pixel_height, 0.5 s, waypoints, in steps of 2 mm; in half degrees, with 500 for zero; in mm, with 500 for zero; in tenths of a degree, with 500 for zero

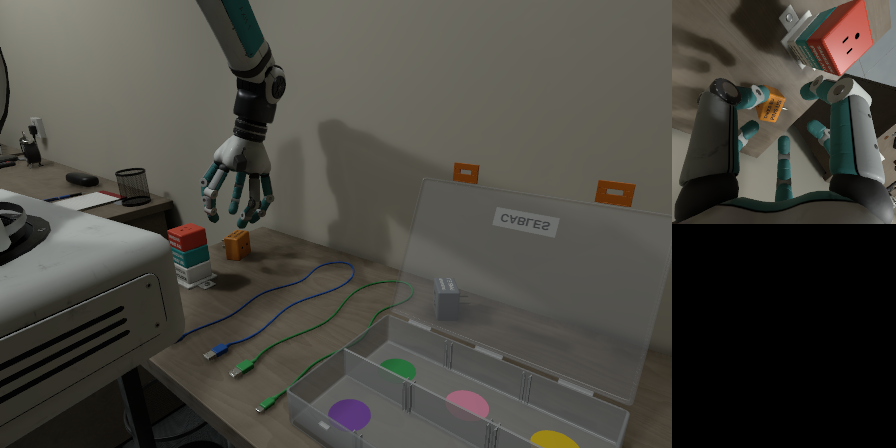R -214 264 795, -31 95 -8, -65 -15 74, 65, tips 0 -41 147, 42 -14 146, 24 33 147, -24 33 147, -41 -13 146. Base. Camera 1120, -1 35 94, 100 4 0

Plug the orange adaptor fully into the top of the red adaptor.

R232218425495564542501t500500500i498501500m500500500r500501500l501500500
